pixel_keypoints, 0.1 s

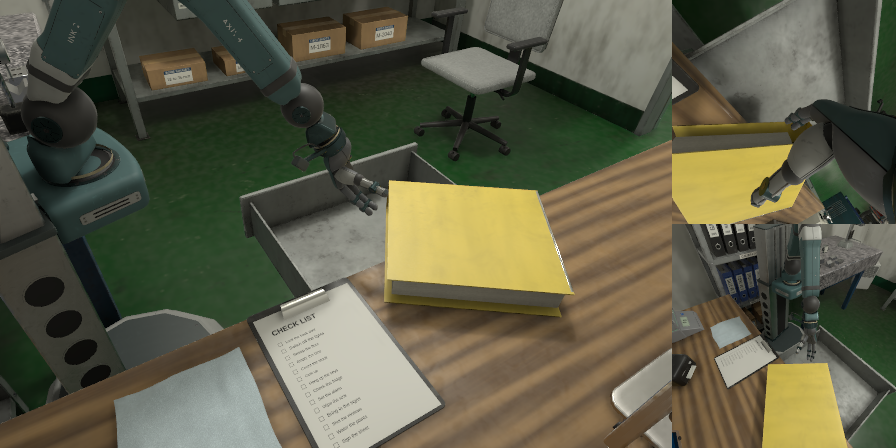R 79 -45 905, 79 62 -3, -13 22 97, 96, tips 15 -16 122, 22 108 123, 4 109 124. Camera 826, 2 -76 -65

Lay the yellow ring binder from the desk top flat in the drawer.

R485435515547453533529492517t500500500i500500500m500500500
